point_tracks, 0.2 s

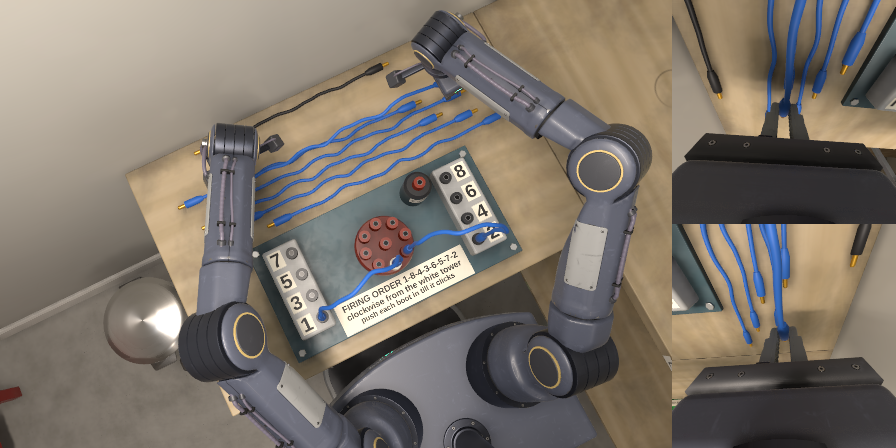R 212 -281 1099, 22 3 97, -46 -88 13, 14. L -211 -63 1095, -22 26 94, 45 88 -14, 14. Base. Camera 1138, 0 -16 -99
0: (441.2, 59.9, 0.982)
1: (447.9, 86.3, 1.097)
2: (439.6, 71.8, 1.101)
10: (229.5, 168.5, 0.982)
11: (230.3, 197.9, 1.092)
12: (222.9, 182.9, 1.097)
base: (0.000, 0.000, 0.000)

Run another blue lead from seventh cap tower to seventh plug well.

0: (448.6, 70.6, 0.961)
1: (443.5, 98.6, 1.079)
2: (438.5, 89.8, 1.081)
10: (221.8, 183.7, 0.970)
11: (231.6, 205.0, 1.085)
12: (227.1, 196.0, 1.088)
